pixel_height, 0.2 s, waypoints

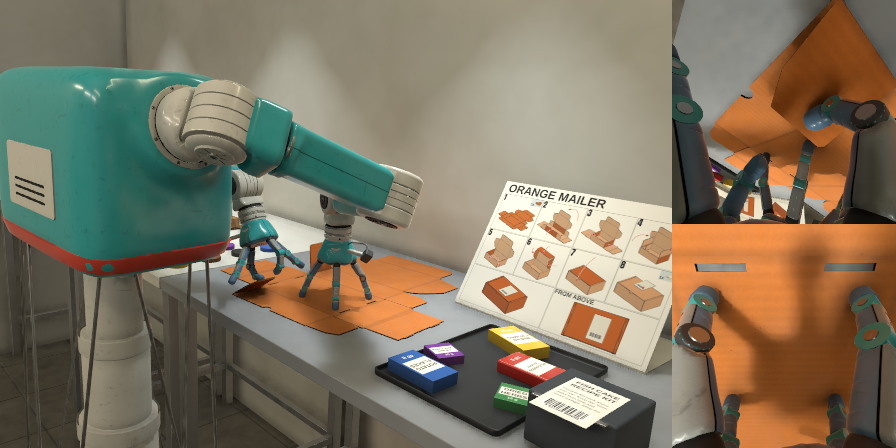R 16 436 1266, 0 100 0, -100 0 0, 126, tips 0 -72 123, 72 0 123, 0 73 124, -73 0 123. L -129 398 1250, 32 89 -33, -63 46 63, 45, tips 0 30 113, 95 0 110, 0 -29 111, -95 0 110. Base. Camera 448, 1 21 98, 100 -4 0

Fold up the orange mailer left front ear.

R334298001500501500491t500503501i492500503m500495502r503500501 L256260077493500493501t500500500i502500498r498500498
